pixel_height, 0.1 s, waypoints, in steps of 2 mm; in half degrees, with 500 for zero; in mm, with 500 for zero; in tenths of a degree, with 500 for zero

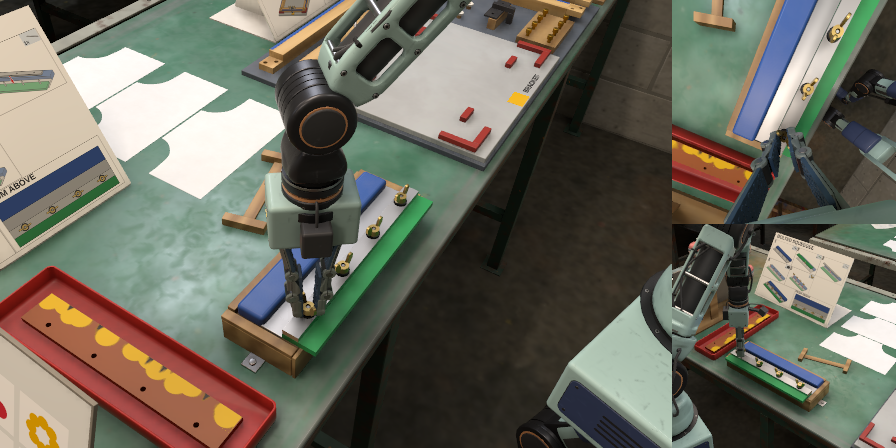R -2 608 482, 0 100 -1, 99 0 15, 14. Base. Camera 1520, 4 70 71, 100 -5 0

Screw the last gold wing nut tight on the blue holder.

R308298456500582499486 B500500500
